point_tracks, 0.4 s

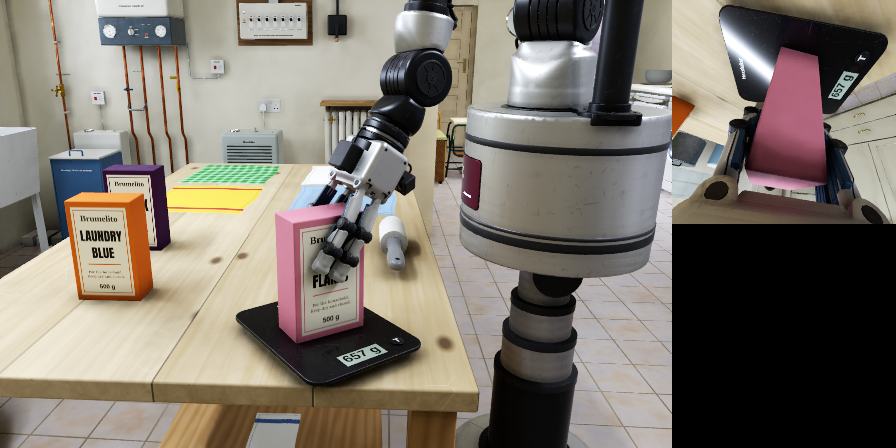R -19 39 718, -48 88 -2, 50 25 -83, 55. Camera 367, 0 -96 -29
0: (364.2, 171.1, 0.721)
1: (306.6, 244.8, 0.750)
2: (334.5, 261.9, 0.687)

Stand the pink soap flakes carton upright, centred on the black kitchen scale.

0: (365.5, 170.7, 0.722)
1: (299.4, 239.1, 0.773)
2: (346.8, 268.1, 0.667)
